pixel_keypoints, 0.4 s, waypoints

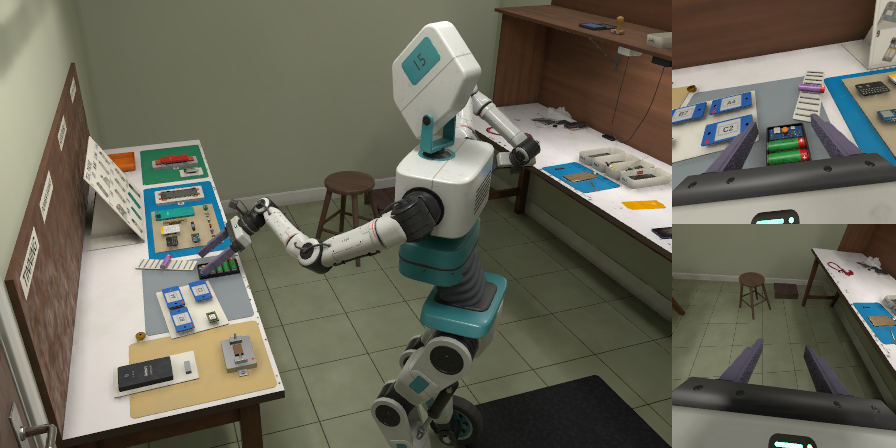R 615 -197 2248, -8 19 98, 99 -5 9, 76. L -415 118 1904, -77 63 7, -29 -45 84, 98. Base. Camera 1035, -1 -88 -47

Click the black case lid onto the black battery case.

R675406500 L394515482
